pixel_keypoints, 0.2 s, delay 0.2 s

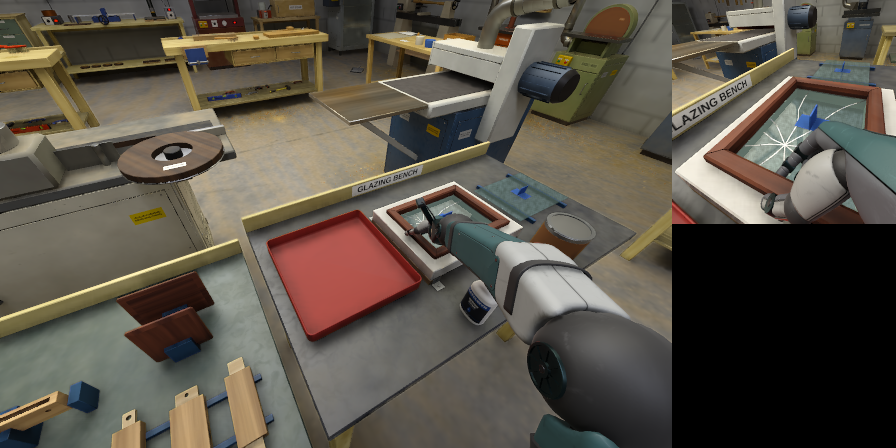R 230 21 788, -50 24 83, 79 -27 55, 11, tips 16 27 124, 16 63 125, 6 43 74. Base. Head 59 43. Camera 622, 0 -73 -68

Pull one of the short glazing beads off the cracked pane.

R610492496574509501578506493t500520494i502485495m500500495 B500500500
